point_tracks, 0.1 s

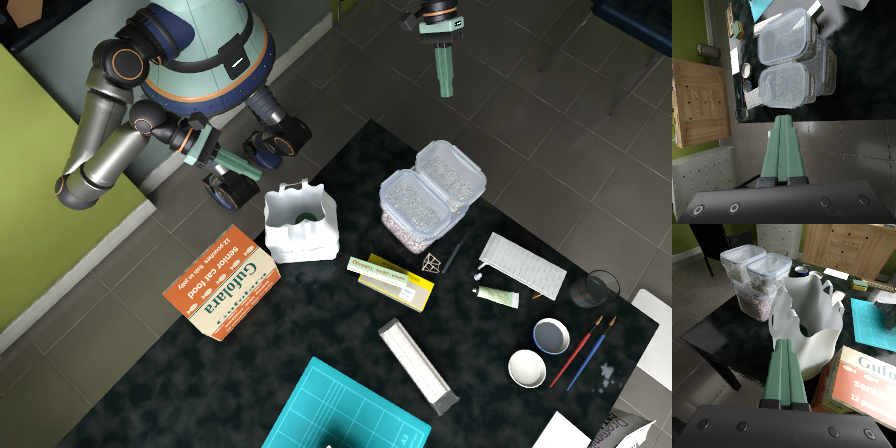R -171 -106 938, 81 42 41, -29 90 -33, 0. L 230 -278 928, 20 86 47, -60 -27 76, 0. Camera 1841, 1 -35 -94
0: (200.6, 144.7, 0.889)
1: (255.6, 168.6, 0.941)
2: (252.2, 176.7, 0.934)
10: (440.3, 28.1, 0.871)
11: (441.9, 89.3, 0.935)
12: (449.5, 89.7, 0.920)

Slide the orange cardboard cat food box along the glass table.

0: (218.6, 137.3, 0.893)
1: (272.7, 160.5, 0.945)
2: (269.6, 168.6, 0.939)
10: (448.1, 33.0, 0.884)
11: (447.7, 94.4, 0.940)
12: (456.1, 94.3, 0.926)
